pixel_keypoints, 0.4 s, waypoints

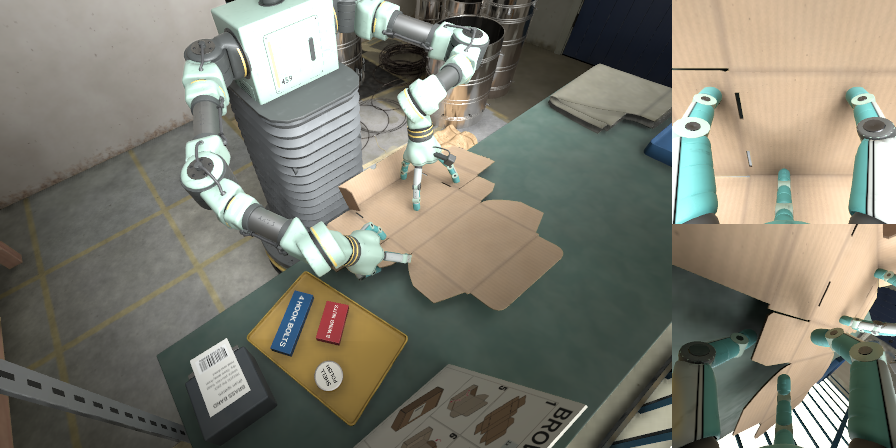R 116 68 795, 61 10 79, 53 -80 -30, 70, tips 0 -43 146, 37 21 146, -37 21 146. L 238 -102 939, 23 73 64, -41 67 -62, 142, tips 0 82 147, 71 -41 147, -71 -41 147. Base. Camera 1503, -10 -61 -78

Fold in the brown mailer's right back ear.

R530524493548551495571501488t500500500i500500500m500500500 L593400492580483520596420504t500500499i499501500m498501500 B500500500
